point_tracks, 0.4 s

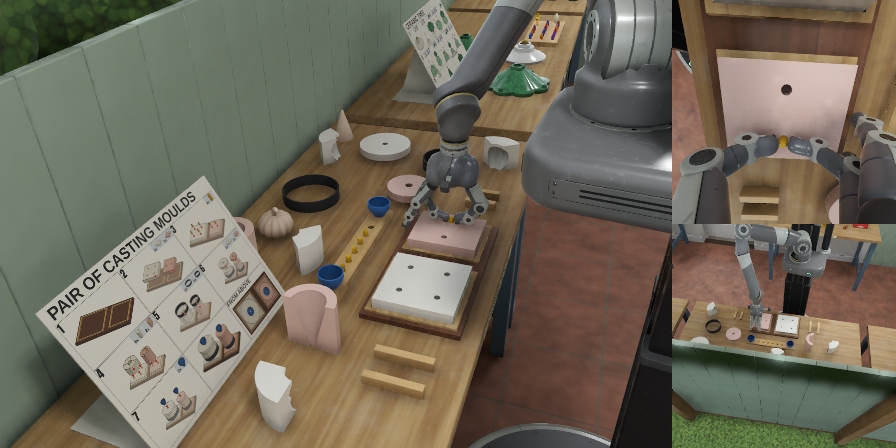R 262 -9 1376, 7 84 54, -92 -16 36, 10, tips 0 -19 158, 30 95 177, 0 15 160, -30 95 176. Base. Camera 1619, -7 -84 -54
0: (452.2, 172.6, 1.311)
1: (456.6, 220.3, 1.370)
2: (443.6, 218.2, 1.381)
3: (0.000, -0.019, 0.158)
4: (0.030, 0.095, 0.177)
5: (0.000, 0.015, 0.160)
6: (-0.030, 0.095, 0.176)
base: (0.000, 0.000, 0.000)

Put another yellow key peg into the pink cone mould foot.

0: (452.2, 172.6, 1.311)
1: (459.4, 220.8, 1.368)
2: (440.9, 217.8, 1.383)
3: (0.000, -0.024, 0.158)
4: (0.030, 0.117, 0.163)
5: (0.000, 0.022, 0.159)
6: (-0.030, 0.115, 0.165)
